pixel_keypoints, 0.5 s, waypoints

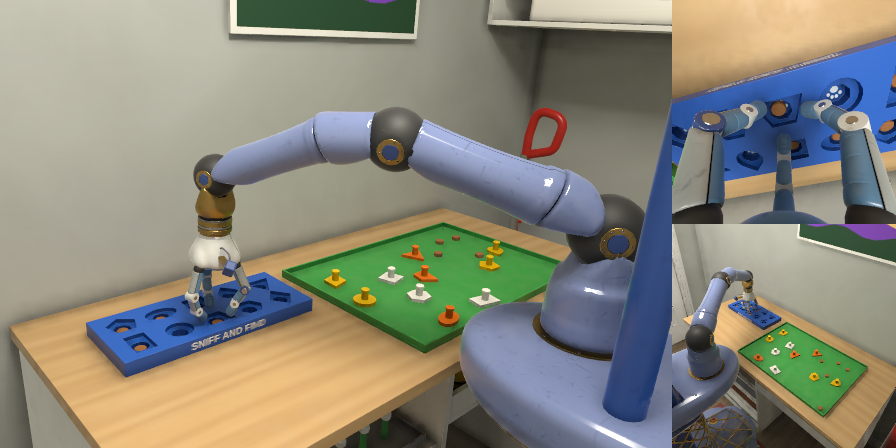R -226 154 1081, -8 94 32, -100 -9 3, 43, tips 0 -30 147, 25 14 147, -25 14 147. Base. Camera 553, 5 -95 -32

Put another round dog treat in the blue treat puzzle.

R378528498388621505343616473t500492500i508504500m493505500 B500500500
